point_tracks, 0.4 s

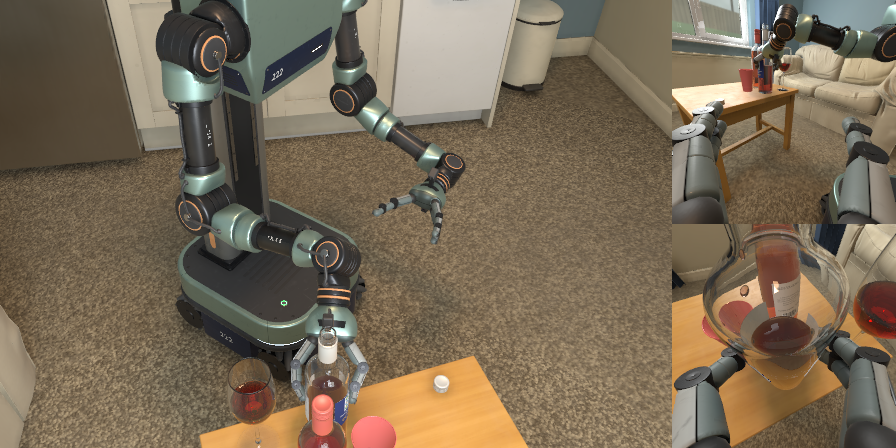R -16 289 1045, -7 98 -20, -100 -7 4, 66, tips 0 -44 145, 12 39 147, -12 40 147. L 163 -2 1408, -52 57 -63, -85 -37 37, 126, tips 0 75 145, 12 -74 147, -12 -74 147. Camera 1543, 2 -73 -68
0: (330.8, 321.1, 1.069)
1: (350.7, 393.8, 1.043)
2: (300.6, 390.0, 1.046)
3: (0.000, -0.044, 0.145)
4: (0.012, 0.039, 0.147)
5: (-0.012, 0.040, 0.147)
10: (427.9, 194.1, 1.484)
11: (377.9, 210.6, 1.435)
12: (434.5, 234.2, 1.381)
13: (0.000, 0.075, 0.145)
14: (0.012, -0.074, 0.147)
15: (-0.012, -0.074, 0.147)

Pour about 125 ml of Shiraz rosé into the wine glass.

0: (330.3, 321.3, 1.069)
1: (351.0, 394.1, 1.043)
2: (299.1, 390.0, 1.046)
3: (0.000, -0.046, 0.145)
4: (0.012, 0.041, 0.147)
5: (-0.012, 0.043, 0.147)
10: (427.9, 193.9, 1.484)
11: (377.8, 210.5, 1.435)
12: (434.5, 234.0, 1.381)
